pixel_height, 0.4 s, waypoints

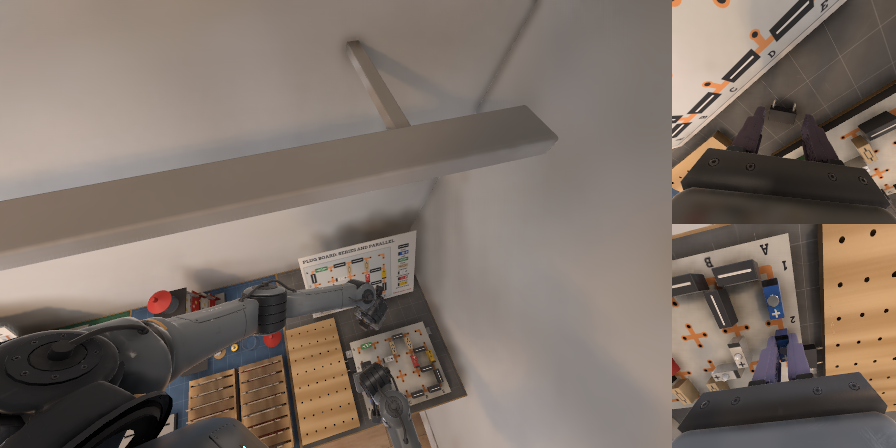R 104 979 -44, 0 100 0, -97 0 -26, 15. L 114 980 139, -1 100 0, 83 0 -56, 52. Base. Camera 1021, 0 87 49, 100 0 0

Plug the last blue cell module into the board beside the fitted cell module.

R365376042501500500510 L364320020 B500501500
